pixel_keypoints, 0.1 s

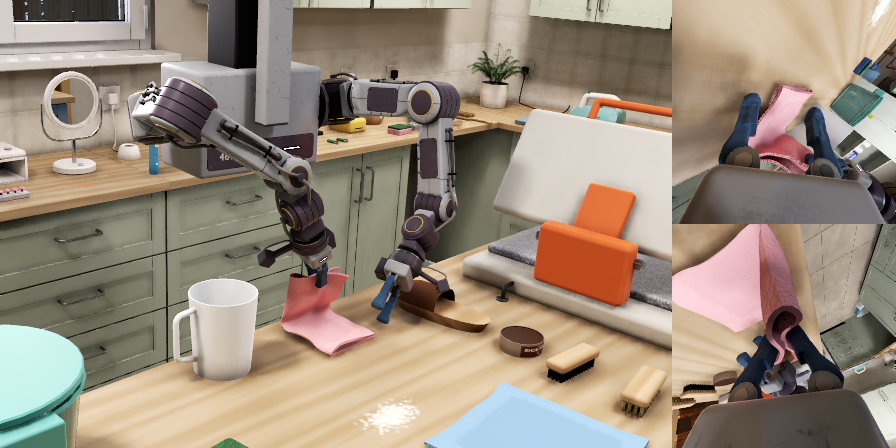R -34 101 1493, 14 72 68, -61 -48 63, 4. L 88 163 1521, -45 81 -37, -20 -50 -84, 50. Base. Camera 671, 6 -95 -31

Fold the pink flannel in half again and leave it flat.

R487535480493598490487588487 L571548500542614500547636500 B500500500
